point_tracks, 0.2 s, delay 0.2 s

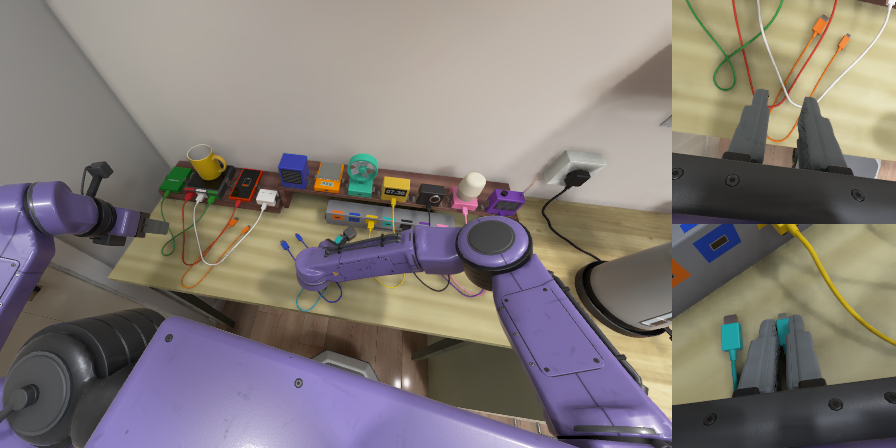R 40 74 740, 42 -11 90, 81 49 -32, 11. L -408 6 571, 7 13 99, 99 14 -9, 28. Base. Head 16 57. Camera 680, 0 -54 -84
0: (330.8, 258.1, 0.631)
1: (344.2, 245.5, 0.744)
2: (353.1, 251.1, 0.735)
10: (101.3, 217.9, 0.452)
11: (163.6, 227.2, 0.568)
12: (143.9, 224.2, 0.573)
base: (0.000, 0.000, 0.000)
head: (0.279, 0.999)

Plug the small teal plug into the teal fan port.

0: (331.0, 255.8, 0.621)
1: (345.7, 244.2, 0.733)
2: (351.6, 247.7, 0.727)
10: (101.4, 217.8, 0.453)
11: (163.7, 227.1, 0.569)
12: (144.0, 224.1, 0.574)
